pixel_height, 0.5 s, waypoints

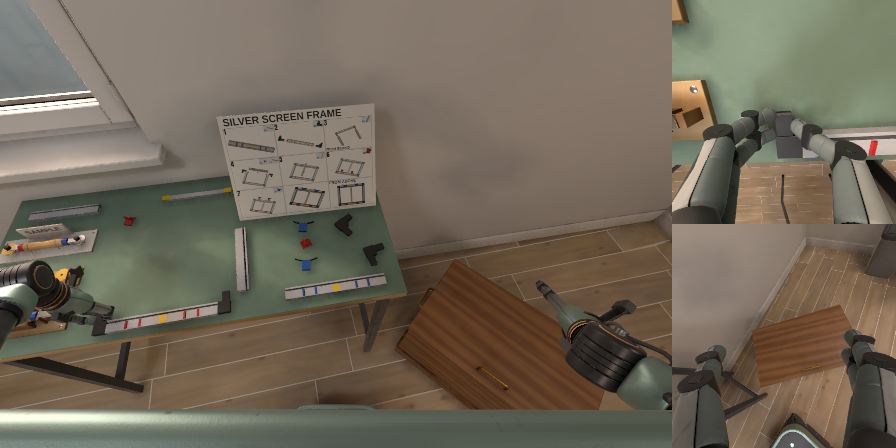R 485 648 213, 46 73 50, 63 13 -77, 126, tips 0 -75 146, 12 74 147, -12 74 147. L -588 784 252, -3 100 5, 100 3 6, 14, tips 0 16 145, 12 -16 147, -12 -14 147. Base. Head 0 56. Camera 801, 0 83 56, 100 0 0

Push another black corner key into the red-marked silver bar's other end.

R571313153500500500500t500500500i500500500m500500500 L099315017500500499498t500500500i500499500m500499500 B500500500
